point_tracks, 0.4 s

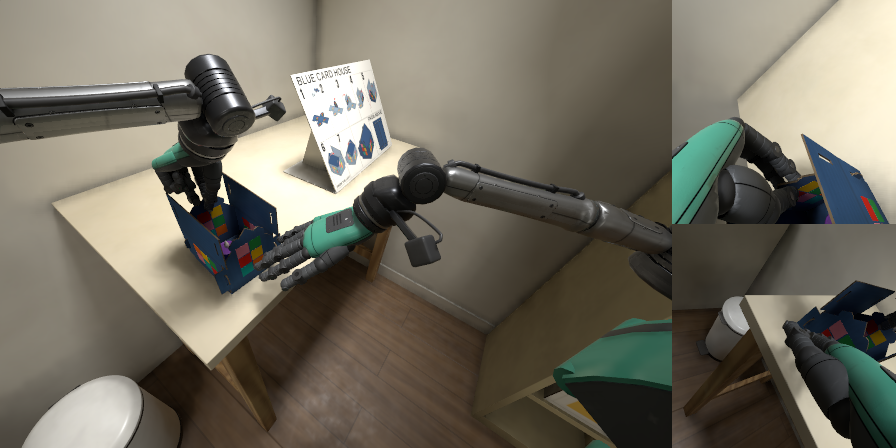R -19 91 404, -8 74 67, -100 -3 -9, 29, tips 55 104 74, 26 141 100, 4 153 102, -18 142 101, -40 123 85. L -232 -38 436, -14 78 61, 83 43 -36, 0, tips 15 -41 124, 24 -51 125, 5 -53 125, -10 -43 56, -22 -42 51. Base. Camera 1229, 8 -74 -66
0: (328.5, 224.8, 0.324)
1: (338.3, 278.4, 0.406)
2: (309.0, 278.1, 0.402)
3: (0.055, 0.104, 0.074)
4: (0.026, 0.141, 0.100)
5: (0.004, 0.153, 0.102)
6: (-0.018, 0.142, 0.101)
7: (-0.040, 0.123, 0.085)
10: (190.2, 134.2, 0.363)
11: (208.8, 203.9, 0.432)
12: (201.6, 199.5, 0.439)
13: (0.015, -0.041, 0.124)
14: (0.024, -0.051, 0.125)
15: (0.005, -0.053, 0.125)
16: (-0.010, -0.043, 0.056)
17: (-0.022, -0.042, 0.051)
base: (0.000, 0.000, 0.000)

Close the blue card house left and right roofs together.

0: (349.8, 209.4, 0.319)
1: (354.3, 264.5, 0.405)
2: (325.4, 267.6, 0.395)
3: (0.056, 0.104, 0.074)
4: (0.027, 0.143, 0.097)
5: (0.005, 0.153, 0.102)
6: (-0.018, 0.144, 0.097)
10: (190.5, 135.9, 0.368)
11: (209.7, 205.7, 0.434)
12: (202.6, 201.5, 0.442)
13: (0.018, -0.060, 0.116)
14: (0.021, -0.041, 0.120)
15: (0.006, -0.045, 0.121)
